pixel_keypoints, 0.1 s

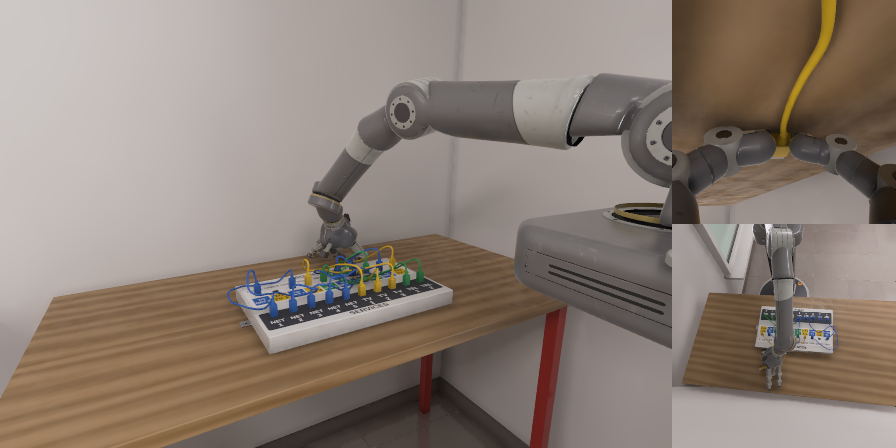R 37 116 1217, 23 68 70, -85 -22 49, 9, tips 0 -18 158, 30 125 157, 0 14 161, -30 122 159. Base. Camera 404, -1 -97 -23

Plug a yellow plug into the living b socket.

R502516500513553502507551498t500503500i500499500m500495498r500503498 B500500500
